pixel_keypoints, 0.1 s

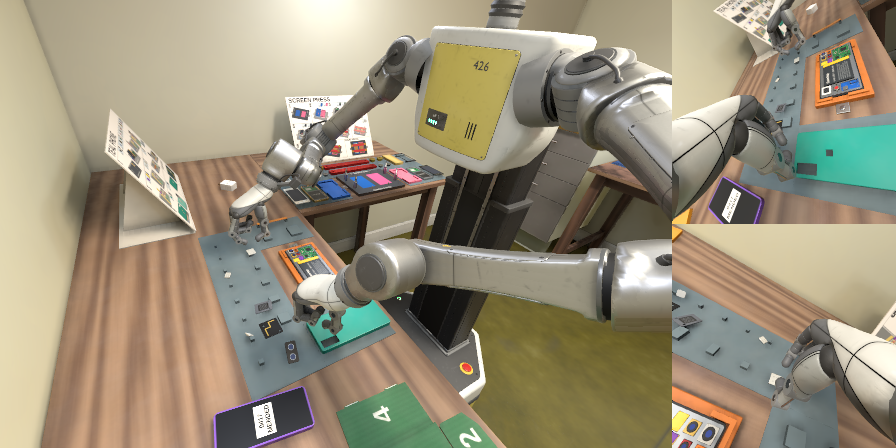R -220 46 799, 0 91 41, -87 20 -45, 8, tips 17 33 122, 18 69 124, 7 47 80, -11 43 72. L -31 189 583, -8 84 54, 86 33 -39, 1, tips 18 -38 122, 19 -64 124, 7 -47 80, -11 -44 71. Base. Camera 528, 7 -84 -54

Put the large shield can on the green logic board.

R409463504421525507407529503t500500500i500500500m500500500r500500500 L486577500t500500501i499500500m500500500r500500500 B500500500
